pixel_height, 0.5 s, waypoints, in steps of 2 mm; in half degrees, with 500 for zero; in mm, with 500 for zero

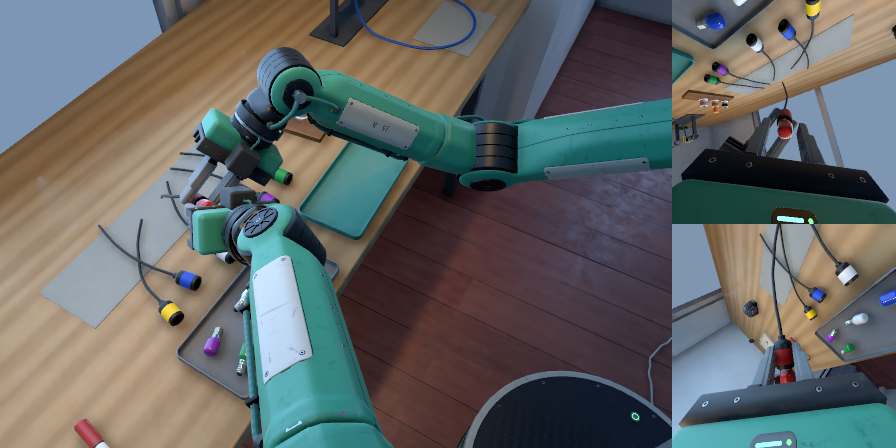R -194 573 479, -64 66 -40, 71 71 5, 25. L -171 556 446, -55 51 66, -83 -37 -41, 40. Camera 1578, 0 80 61, 100 0 0

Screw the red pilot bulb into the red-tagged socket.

R200197503507494500489 L226228531500500500500
